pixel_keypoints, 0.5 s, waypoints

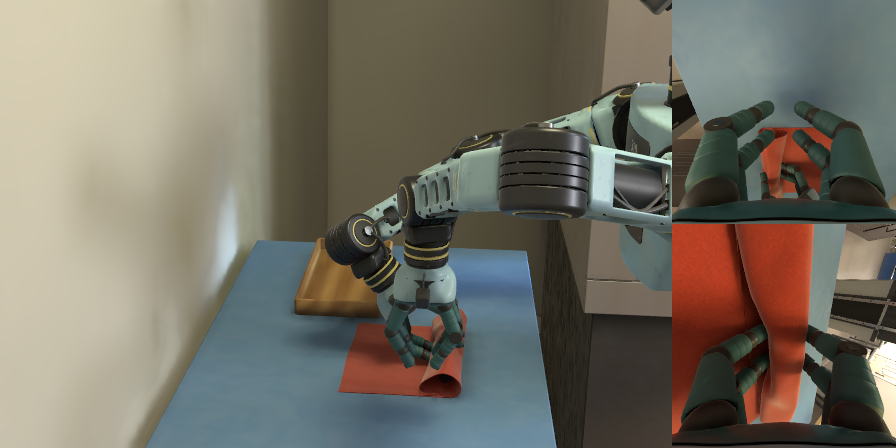R 171 187 1753, 66 74 15, 74 -60 -30, 29, tips 19 -22 131, 19 23 132, -19 23 132, -19 -23 132. L 120 177 1539, 0 95 31, -99 -4 12, 20, tips 18 18 131, 19 -18 131, -19 -18 131, -19 18 131. Base. Camera 754, 0 -95 -31

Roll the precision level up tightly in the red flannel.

R558594500600684499617666501t500526489i500462481m500464482r500537482 L588569500573689500599692500t500500500i500500500m500500500r500500500 B500500500
